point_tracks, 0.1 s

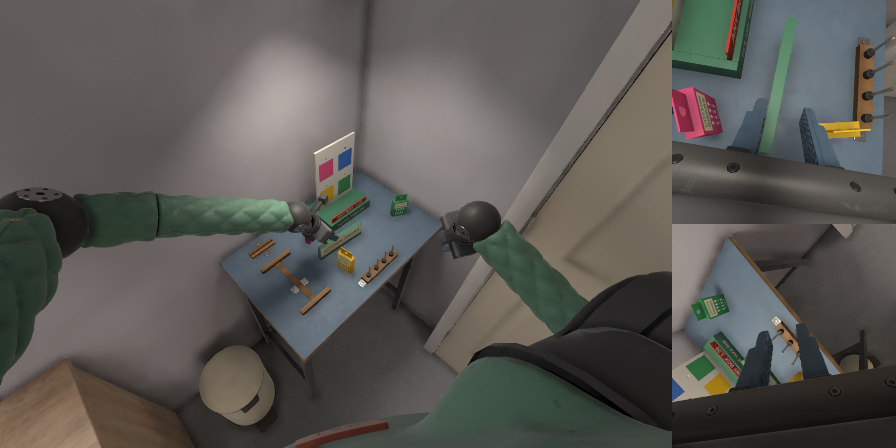R 304 51 850, 2 27 96, 22 94 -27, 27. L -17 31 1017, 45 25 86, 64 59 -50, 36. Base. Head -23 49. Camera 1694, 0 -65 -76
0: (461.1, 230.8, 0.734)
1: (442.3, 233.4, 0.856)
2: (447.7, 249.5, 0.844)
10: (311.1, 223.6, 0.914)
11: (335.1, 237.6, 1.003)
12: (324.5, 227.5, 1.031)
base: (0.000, 0.000, 0.000)
head: (-0.396, 0.858)

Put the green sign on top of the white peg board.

0: (461.3, 231.0, 0.734)
1: (442.5, 233.5, 0.856)
2: (447.8, 249.6, 0.844)
10: (315.0, 222.2, 0.939)
11: (335.9, 238.6, 1.029)
12: (325.6, 228.7, 1.057)
